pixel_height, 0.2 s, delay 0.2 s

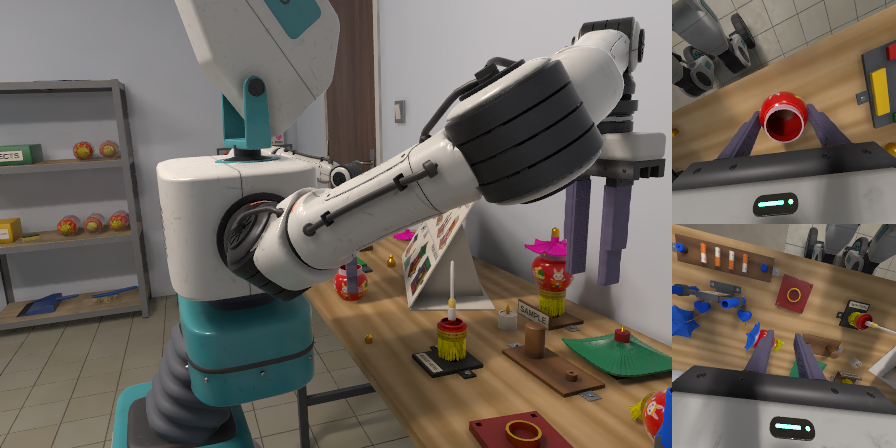R 308 199 588, 0 100 0, -36 0 93, 38. L 20 403 1160, 0 100 0, -4 0 100, 83. Base. Camera 443, -1 22 98, 100 4 0

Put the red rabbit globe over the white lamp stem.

L352271069500496500494
